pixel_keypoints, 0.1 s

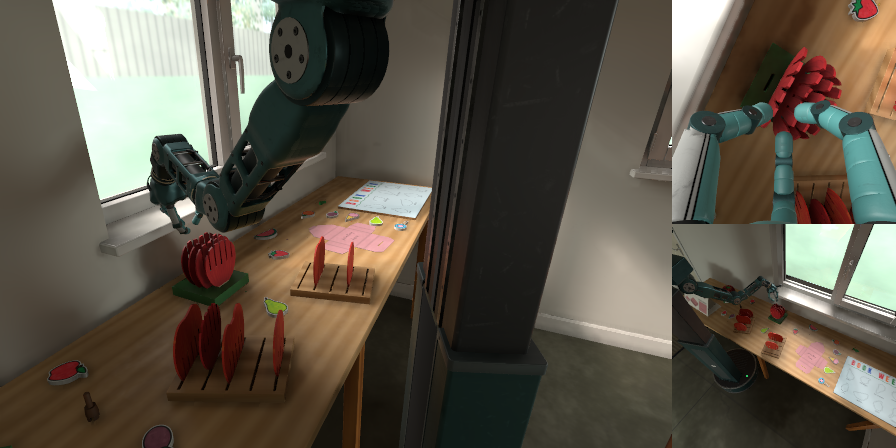R -395 -1 995, 13 74 66, 92 15 -35, 25, tips 0 -21 152, 18 10 152, -18 11 152. Base. Camera 1353, 1 -92 -38

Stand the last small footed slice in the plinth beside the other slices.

R333439496344491498359496495t500500500i500500500m500501499 B500500500
